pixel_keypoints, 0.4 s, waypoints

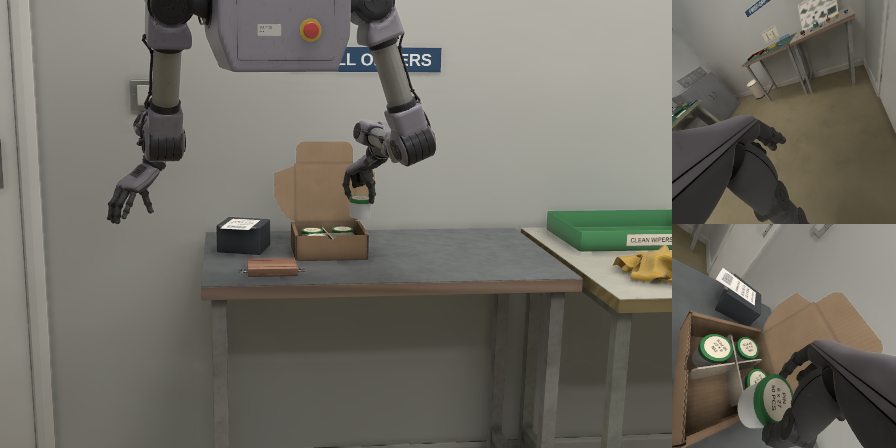R 71 -78 2645, 9 90 42, -76 -21 62, 38, tips 14 9 124, 23 80 126, 5 45 63, -12 42 56, -28 40 52. L -546 -29 2462, -7 94 33, 73 -18 66, 96, tips 15 12 123, 26 -105 124, 5 -106 125, -16 -106 122, -40 -102 103. Base. Camera 671, 1 -98 -22

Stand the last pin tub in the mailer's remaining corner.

R506410491517471491505468487t501514499i499486498m500500500r500500500l500500500 L296418500315477500277488500t500500500i500500500m500500500
